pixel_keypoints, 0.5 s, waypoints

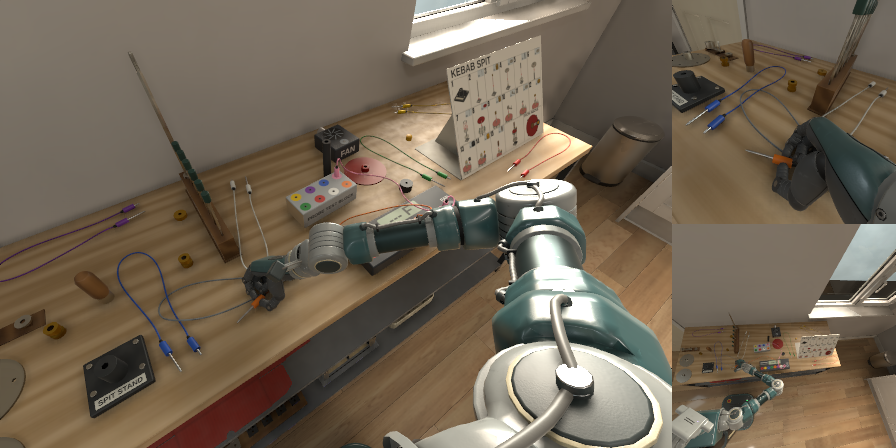R -164 166 646, -31 87 39, -78 -47 42, 2, tips 18 34 106, 19 57 107, 6 44 74, -10 41 66, -22 39 60. Base. Camera 595, 0 -65 -76

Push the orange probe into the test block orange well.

R435546500424619502419613498t501516492i502486492m500500494r500500494l501500496 B500500500
